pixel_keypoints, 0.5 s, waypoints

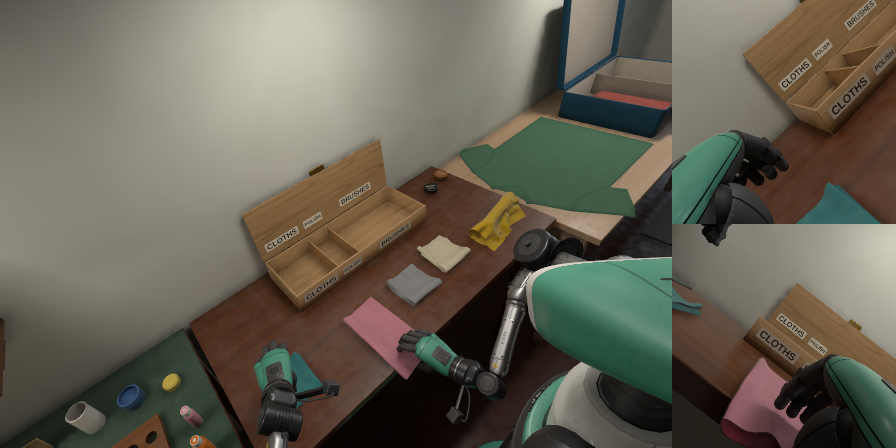R 193 351 915, -36 34 87, -65 -76 2, 37, tips 15 19 125, 21 71 125, 4 71 125, -12 71 121, -27 75 109. L -114 343 809, 3 48 88, 36 82 -45, 69, tips 15 -5 124, 21 -89 126, 4 -89 126, -13 -90 122, -27 -92 108. Base. Camera 1692, -15 -75 -65

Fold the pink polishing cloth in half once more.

R600695492578703493568686493t500510500i500491500m500492500r500492500l500492500 L442705500457746498446684502t500500500i500500500m500500500r500500500l500500500 B500500500
